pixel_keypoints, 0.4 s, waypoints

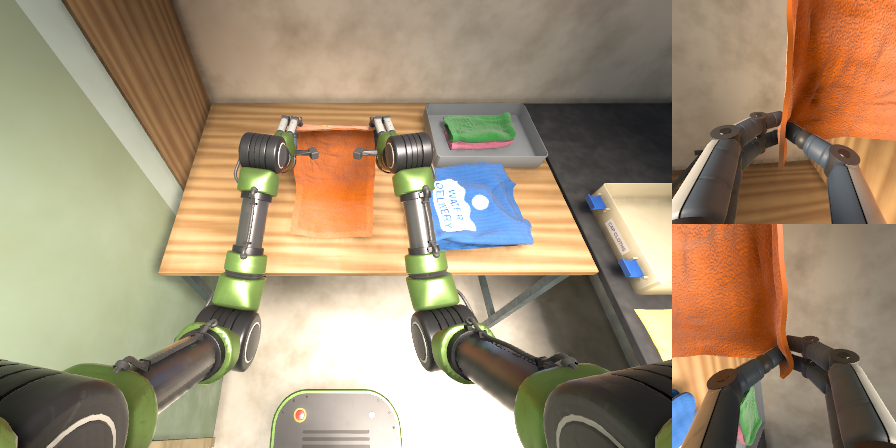R 104 -247 826, -17 -71 68, -3 -69 -73, 0, tips 0 -6 142, 12 7 144, -12 7 144. L -104 -247 825, 17 -72 68, -3 68 73, 0, tips 0 6 142, 12 -7 144, -12 -7 144. Base. Head 0 57. Camera 860, 0 -54 -84

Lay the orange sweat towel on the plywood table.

R546383618534370627535357630t500515492i500490496m500489495 L452382617464368625463358632t500485492i500513494m500513494 B500500500
